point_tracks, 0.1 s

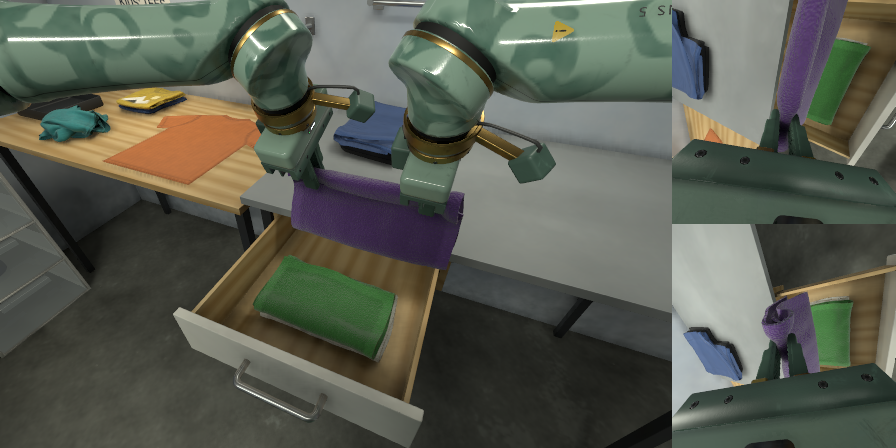R 123 -30 417, 18 44 88, -37 86 -36, 11. L -32 -73 470, 17 44 88, -37 86 -36, 13. Base. Head 8 40. Camera 1252, 0 -77 -64
0: (438.3, 138.3, 0.311)
1: (431.6, 190.3, 0.422)
2: (425.2, 210.1, 0.411)
10: (289.3, 114.3, 0.365)
11: (308.8, 183.3, 0.464)
12: (317.6, 165.5, 0.476)
base: (0.000, 0.000, 0.000)
head: (0.141, 0.698)

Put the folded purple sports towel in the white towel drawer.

0: (440.2, 138.6, 0.311)
1: (432.3, 192.1, 0.421)
2: (427.0, 208.7, 0.412)
10: (290.8, 114.2, 0.365)
11: (310.3, 181.9, 0.465)
12: (317.8, 166.7, 0.475)
base: (-0.006, 0.034, 0.021)
